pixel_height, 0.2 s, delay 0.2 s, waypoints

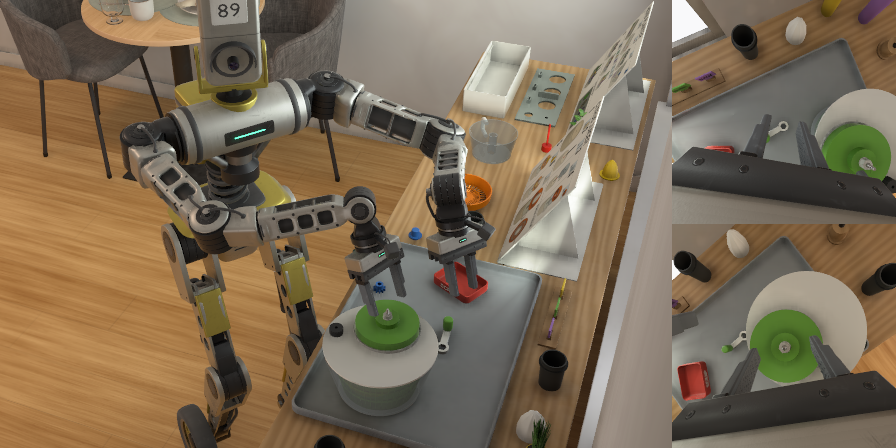R 87 1256 1368, 26 93 -27, -72 0 -69, 70. L 244 1261 1414, 17 94 -31, -86 0 -50, 36. Base. Camera 1461, -1 61 79, 100 1 0

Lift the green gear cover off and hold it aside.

R387299205500500499500 L462285199500500500500 B500500500
